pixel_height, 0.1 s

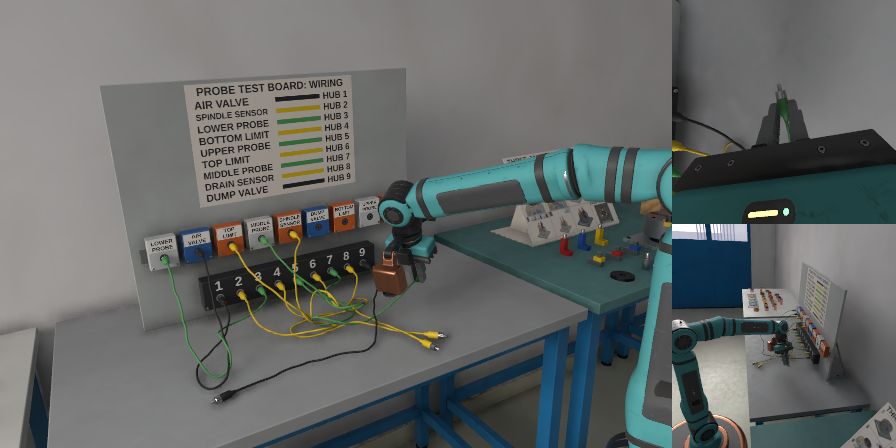R 179 507 1147, 22 93 30, 80 0 -59, 13. Base. Camera 582, -2 30 95, 100 5 0

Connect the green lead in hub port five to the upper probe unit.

R411250135500464500487
